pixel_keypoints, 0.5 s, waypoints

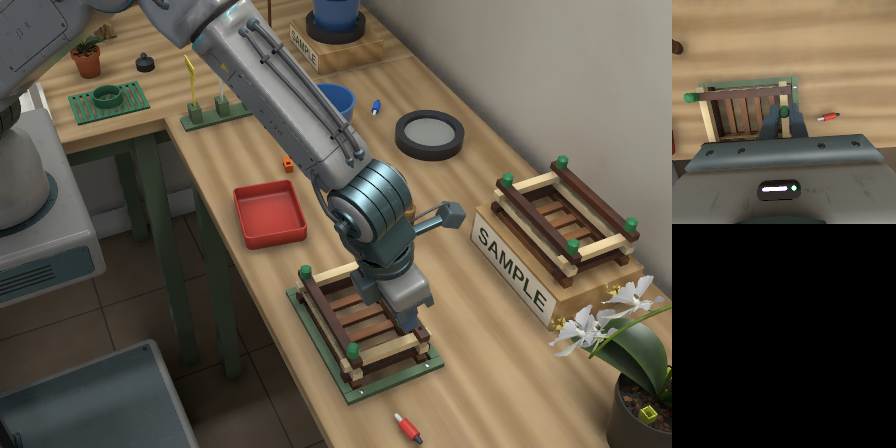R 87 116 929, 23 63 74, 44 61 -66, 15. Base. Camera 828, 1 -72 -69

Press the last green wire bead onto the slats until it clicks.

R568544513578619506586634517 B500500500
